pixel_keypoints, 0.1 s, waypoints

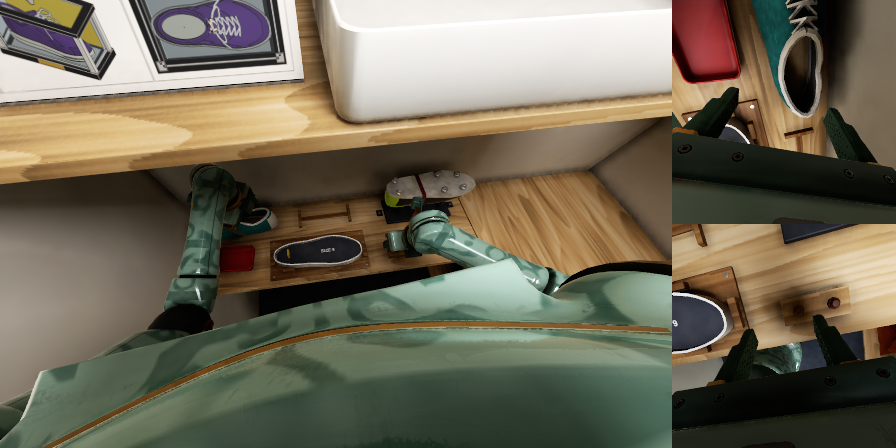R 182 56 655, -4 18 98, 99 -12 7, 64. L -269 -24 680, -2 30 95, 22 -93 30, 98. Base. Camera 716, 0 -47 -88

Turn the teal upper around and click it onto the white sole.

R576520499547530500575524499 L389460565407461554405512549 B501499500
